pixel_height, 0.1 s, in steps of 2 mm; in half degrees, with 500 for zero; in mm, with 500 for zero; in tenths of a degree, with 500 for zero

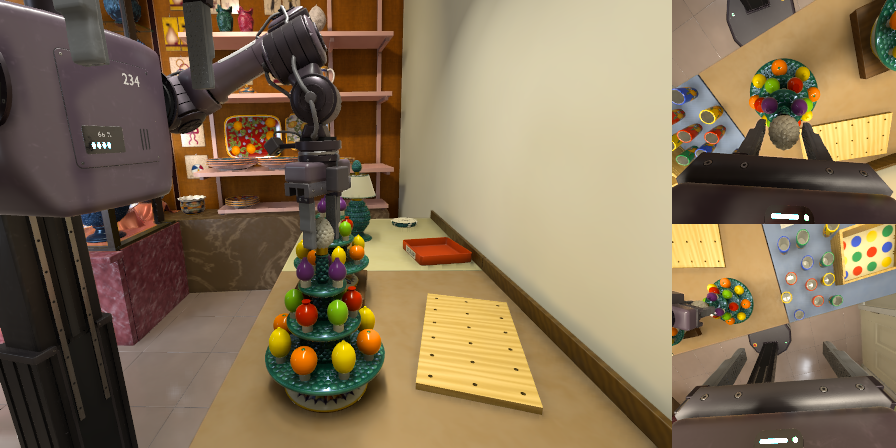R -144 -62 296, 0 100 0, -24 0 -97, 110. L -27 154 523, 0 100 0, 57 0 82, 51. Base. Camera 1290, -1 25 97, 100 2 0

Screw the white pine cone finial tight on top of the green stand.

R156063676 L320235568500449500500 B500500500
